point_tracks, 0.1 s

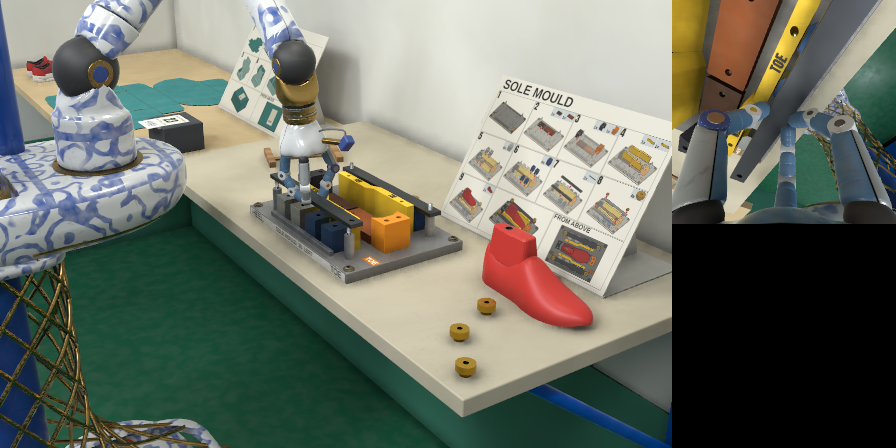R -49 -50 1560, 9 89 44, -86 30 -42, 19, tips 0 -26 147, 8 10 142, -7 10 141. Base. Camera 1487, -1 -92 -40
0: (301.3, 134.2, 1.507)
1: (317.5, 192.9, 1.568)
2: (299.2, 198.8, 1.552)
3: (0.000, -0.026, 0.147)
4: (0.008, 0.010, 0.142)
5: (-0.007, 0.010, 0.141)
base: (0.000, 0.000, 0.000)

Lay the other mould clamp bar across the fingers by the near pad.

0: (300.3, 134.0, 1.506)
1: (313.2, 193.9, 1.564)
2: (301.9, 197.5, 1.554)
3: (0.000, -0.010, 0.140)
4: (0.005, 0.002, 0.138)
5: (-0.003, 0.002, 0.137)
